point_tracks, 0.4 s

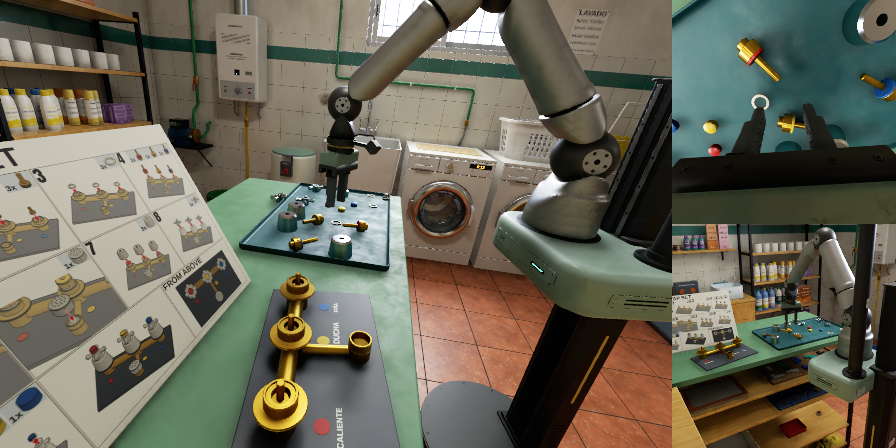R 0 -62 794, -9 92 39, -51 30 -81, 42. Base. Camera 1210, 8 -92 -39
0: (339.5, 150.1, 0.747)
1: (341.1, 195.5, 0.819)
2: (328.6, 201.2, 0.769)
base: (0.000, 0.000, 0.000)

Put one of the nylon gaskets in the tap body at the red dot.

0: (341.5, 154.5, 0.791)
1: (342.7, 197.2, 0.863)
2: (331.2, 202.8, 0.813)
